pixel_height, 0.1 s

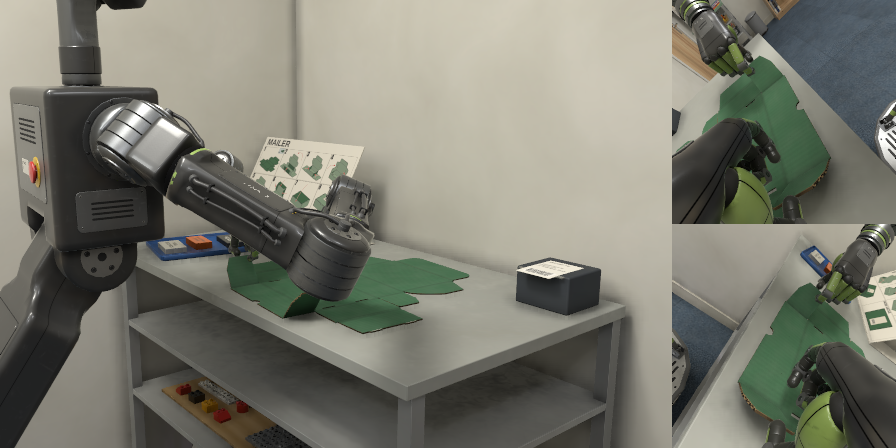R -50 391 1267, -1 100 4, -55 -3 83, 23, tips 19 21 105, 16 74 108, 6 43 74, -9 40 66, -22 39 59. L -197 391 1492, 2 100 -2, -57 3 82, 23, tips 19 -21 105, 16 -75 107, 6 -43 75, -10 -40 66, -22 -39 59. Base. Camera 442, 0 20 98, 100 0 0

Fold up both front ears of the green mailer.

R301283060508499506499t500500499i500500500m500500500r500500500l500500500 L248259059492501495499t500500499i500500500m500500500r500500500l501500500 B500500500
